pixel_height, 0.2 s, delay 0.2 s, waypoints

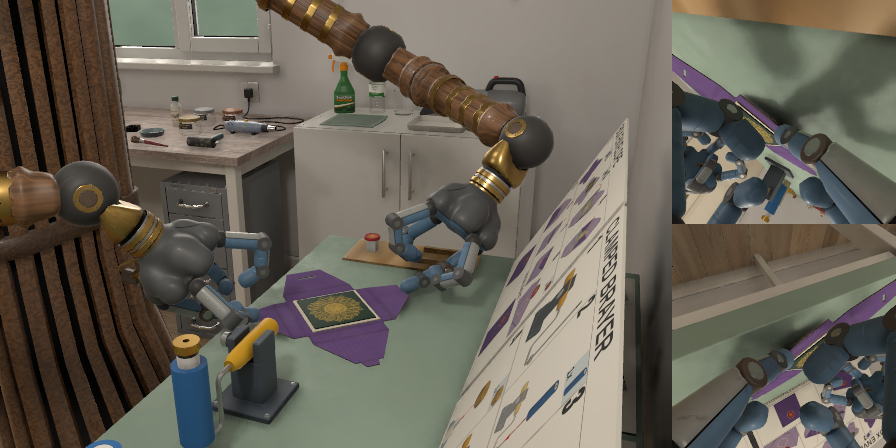R -135 449 858, 65 72 23, 68 -69 24, 14, tips 0 0 178, 34 0 133, 0 34 132, -34 0 132. L 103 448 942, -65 72 -23, 68 69 24, 15, tips 0 0 178, 34 0 132, 0 -34 132, -34 0 132. Base. Camera 475, -1 35 94, 100 2 0

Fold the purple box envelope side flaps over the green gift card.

R251310027500500501499t500501499i500500500m501500501r500500500 L406282027500500499498t500498499i500500500m500500500r500500500 B500499500
